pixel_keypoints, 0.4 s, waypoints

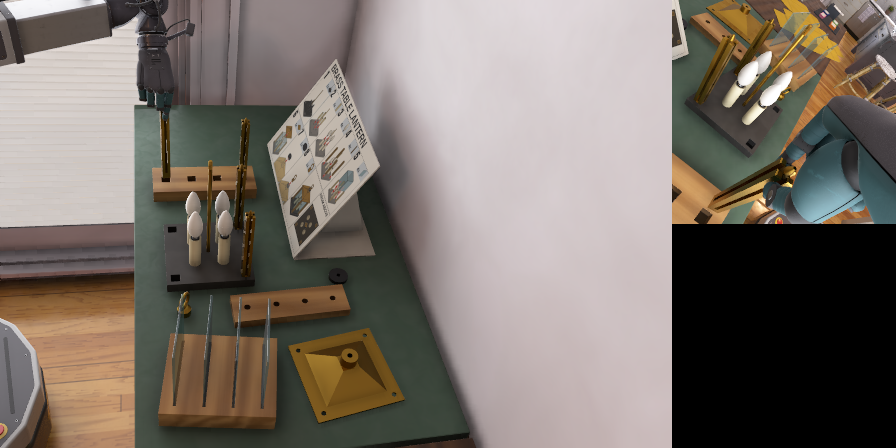R -383 -251 1507, -15 73 67, 29 68 -67, 0, tips 15 34 122, 16 62 122, 7 32 76, -8 29 69, -17 30 60. Base. Camera 1906, 15 -73 -67

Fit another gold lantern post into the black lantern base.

R330278446330347449331356448t501513496i502491498m500499495r500499495l500501497 B500500500
